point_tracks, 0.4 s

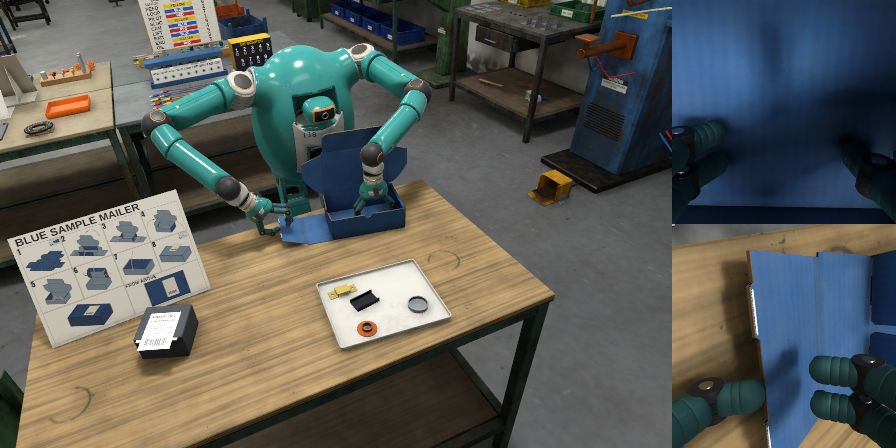R -169 11 1501, 64 50 58, 73 -61 -29, 25, tips 0 -19 126, 12 22 131, -12 23 131. L 128 -20 1527, 8 80 59, 98 -17 9, 74, tips 0 46 145, 12 -45 146, -12 -45 146. Base. Camera 1739, -7 -80 -59
0: (256.0, 207.5, 1.431)
1: (278.6, 230.6, 1.507)
2: (288.2, 222.3, 1.494)
3: (0.000, -0.019, 0.126)
4: (0.012, 0.022, 0.131)
5: (-0.012, 0.023, 0.131)
10: (372.4, 186.2, 1.455)
11: (387.3, 214.5, 1.531)
12: (359.8, 219.2, 1.522)
13: (0.000, 0.046, 0.145)
14: (0.012, -0.045, 0.146)
15: (-0.012, -0.045, 0.146)
base: (0.000, 0.000, 0.000)

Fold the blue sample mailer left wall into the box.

0: (255.2, 205.4, 1.423)
1: (283.8, 224.1, 1.493)
2: (290.9, 215.0, 1.477)
3: (0.000, -0.017, 0.129)
10: (371.1, 190.2, 1.464)
11: (388.4, 217.0, 1.540)
12: (358.2, 223.0, 1.533)
14: (0.012, -0.053, 0.147)
15: (-0.012, -0.056, 0.147)
